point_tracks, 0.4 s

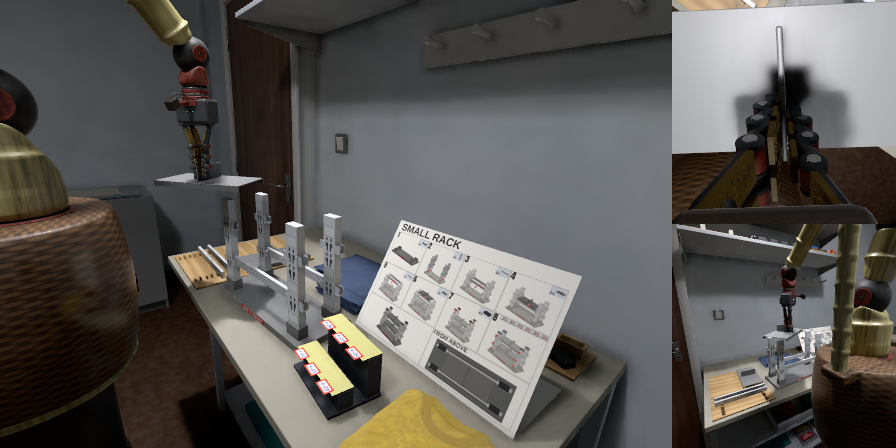R -350 -139 891, -1 96 30, 96 10 -27, 3. Base. Camera 514, 1 -96 -29
0: (197.6, 122.9, 0.855)
1: (198.7, 170.1, 0.894)
2: (206.3, 170.6, 0.887)
base: (0.000, 0.000, 0.000)

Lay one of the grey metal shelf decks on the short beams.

0: (192.0, 149.7, 0.796)
1: (194.6, 199.0, 0.835)
2: (200.2, 200.0, 0.826)
